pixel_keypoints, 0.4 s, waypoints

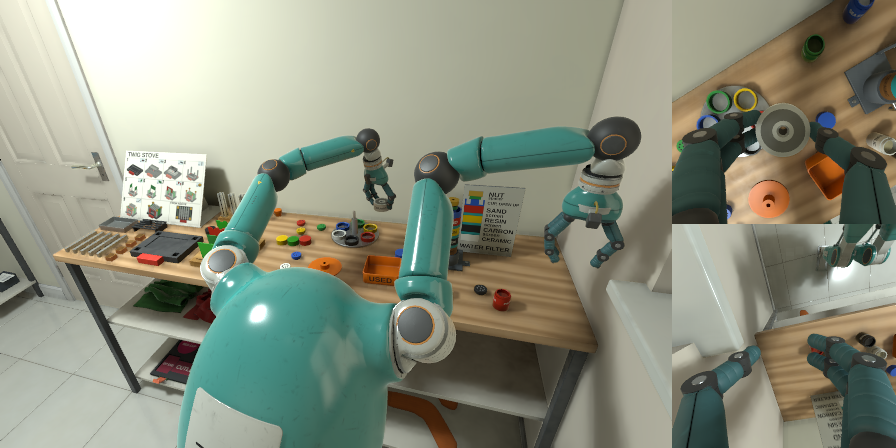R 472 64 711, 6 87 49, -89 -17 42, 52, tips 0 -35 146, 12 34 147, -12 34 147. L 156 -73 1222, 26 75 61, 63 34 -70, 49, tips 0 33 145, 12 -32 146, -12 -33 146. Base. Camera 708, -6 -87 -49

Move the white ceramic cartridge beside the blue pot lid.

R754465500760552498714540502t500500500i500500500m500500500 L560461527571507525562498520t500484496i500511497m500511497 B500500500
